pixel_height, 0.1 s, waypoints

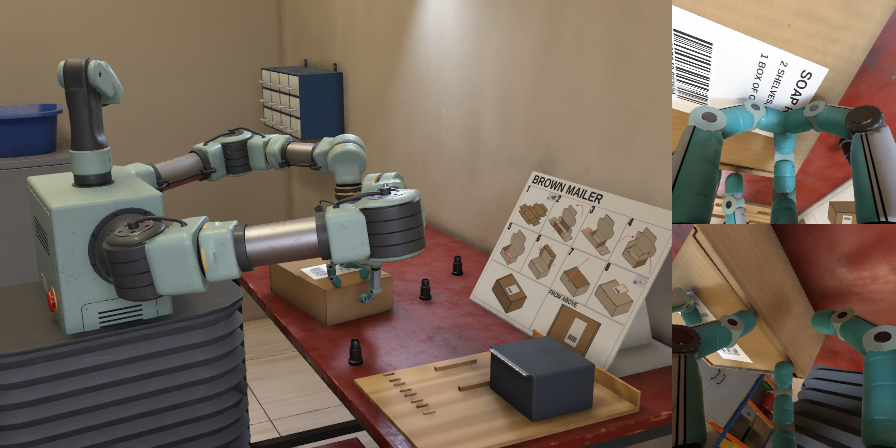R 24 522 1464, -23 86 46, -52 29 -80, 54, tips 0 -35 147, 30 17 147, -31 17 146. L 23 529 1588, 4 100 -6, 24 5 97, 0, tips 0 7 132, 6 -3 133, -5 -3 133. Base. Camera 604, -1 26 96, 100 3 0

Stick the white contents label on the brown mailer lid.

R355286075499500497499t500500500i499500500m508508500 L332274069500500501501t500493495i490506492m511506492 B500500500
